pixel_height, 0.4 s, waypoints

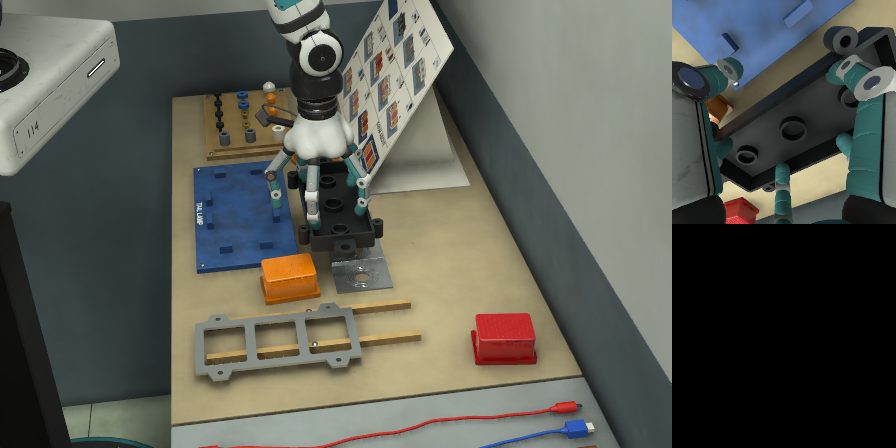R -45 813 1263, 0 100 0, 99 0 14, 120, tips 0 -69 146, 65 -19 147, 41 54 147, -41 53 147, -66 -19 147. Base. Camera 901, -2 57 82, 100 3 0

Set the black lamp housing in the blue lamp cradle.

R265175100500500501529t500500500i508481496m505523495r494523495l493481497 B500500500
